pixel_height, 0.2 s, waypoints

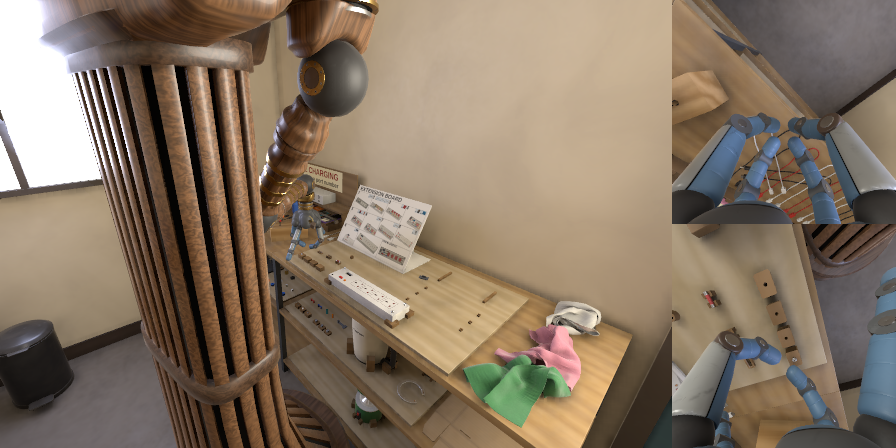R -125 603 1222, 0 100 -2, -90 1 43, 18, tips 0 -19 163, 146 0 158, 0 19 163, -146 0 158. L -479 547 1525, 0 100 0, -76 0 -66, 24, tips 0 22 179, 21 0 179, 0 -21 179, -22 0 179. Camera 677, 0 37 93, 100 0 0

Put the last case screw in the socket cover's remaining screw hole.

R303246068502492500501t500500500i500500500m500500500r501500500 L243211130500500500501t500500500i500500500m500500500r500500500
